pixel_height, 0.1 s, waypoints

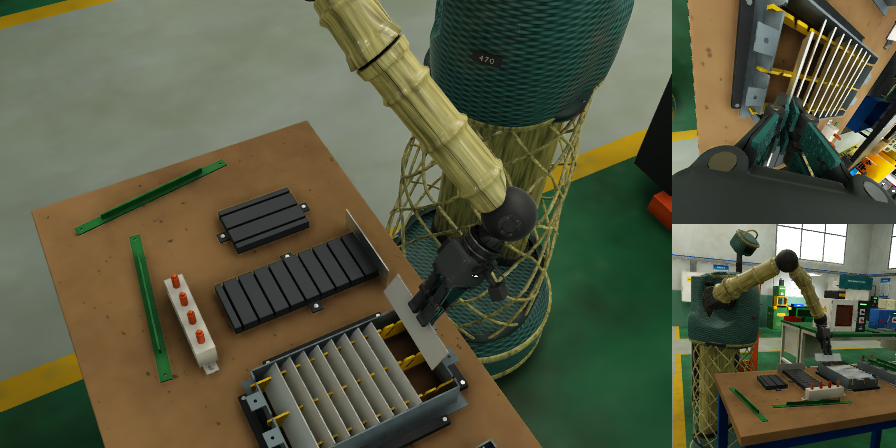R 153 1051 715, -52 83 -21, -74 -56 -37, 2. Base. Camera 1166, 0 76 65, 100 0 0

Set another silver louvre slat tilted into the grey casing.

R433327106494500510498 B500500500
